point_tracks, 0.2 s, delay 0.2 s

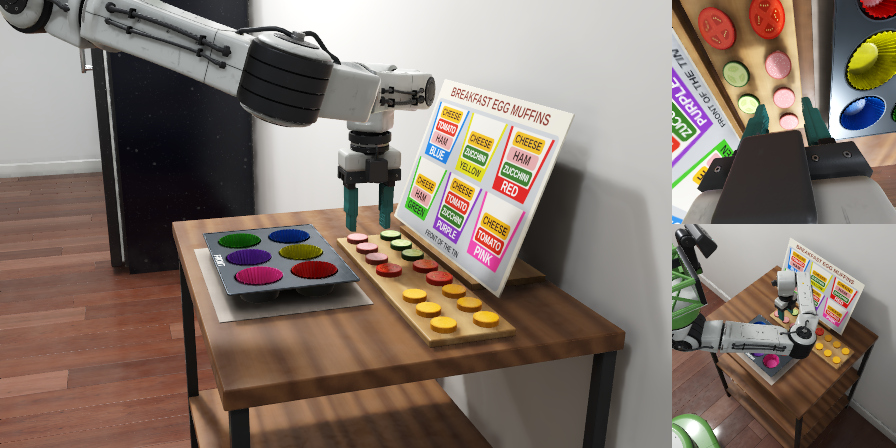R 54 -5 1247, -1 95 30, -96 8 -27, 49. Base. Camera 442, 0 -95 -31
0: (368.6, 150.2, 1.210)
1: (386.3, 218.7, 1.256)
2: (347.6, 221.9, 1.238)
base: (0.000, 0.000, 0.000)

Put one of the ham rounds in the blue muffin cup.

0: (369.9, 154.7, 1.215)
1: (387.6, 222.8, 1.261)
2: (349.2, 226.2, 1.241)
